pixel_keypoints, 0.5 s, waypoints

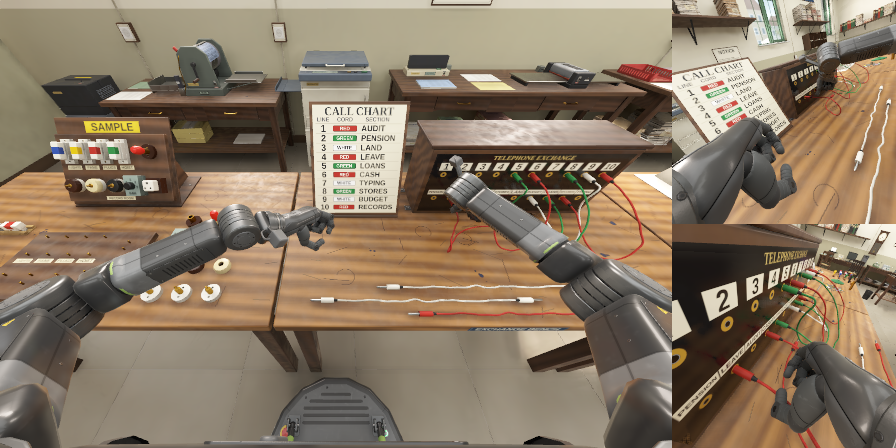R 415 -42 738, -1 32 95, 100 -9 4, 8, tips 18 30 107, 18 63 108, 6 44 73, -10 40 66, -22 40 59. L -24 38 584, 52 57 63, -54 80 -27, 7, tips 18 -31 106, 18 -63 108, 6 -43 74, -10 -40 66, -22 -39 59. Base. Head 0 46. Camera 611, 0 -68 -73

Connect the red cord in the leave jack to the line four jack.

R668462425636497421639492430t499501500i500500500m500500501r500500500l500499501 L461478499486528498494512501t500500500i500500500m499500500r500500500l500500500 B500500500
